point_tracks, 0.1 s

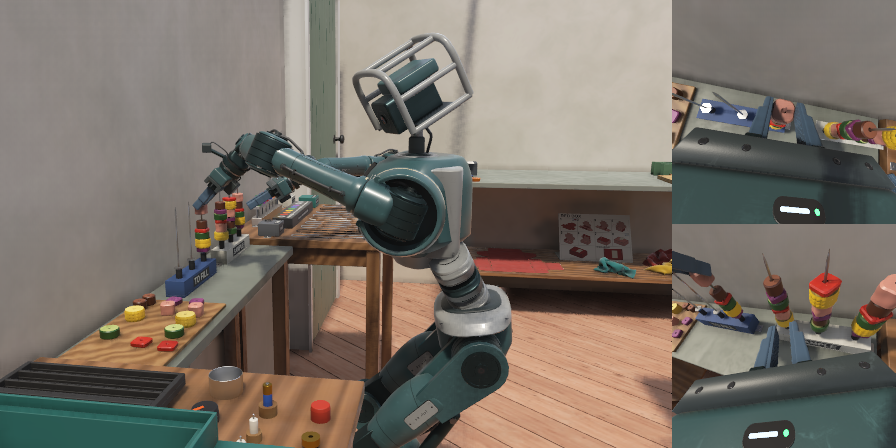R -254 -59 1796, -84 54 -10, -24 -19 95, 16. L -366 -56 1620, -67 69 26, 17 -20 96, 30. Base. Camera 1264, 0 -98 -21
0: (284.3, 182.2, 1.808)
1: (251.2, 204.4, 1.778)
2: (249.9, 202.4, 1.813)
10: (227.6, 170.7, 1.588)
11: (203.5, 200.8, 1.644)
12: (196.3, 204.0, 1.596)
base: (0.000, 0.000, 0.000)

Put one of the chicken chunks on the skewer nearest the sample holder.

0: (284.3, 182.1, 1.808)
1: (251.3, 204.3, 1.779)
2: (249.9, 202.4, 1.813)
10: (227.8, 176.3, 1.591)
11: (203.7, 206.3, 1.647)
12: (196.7, 209.5, 1.600)
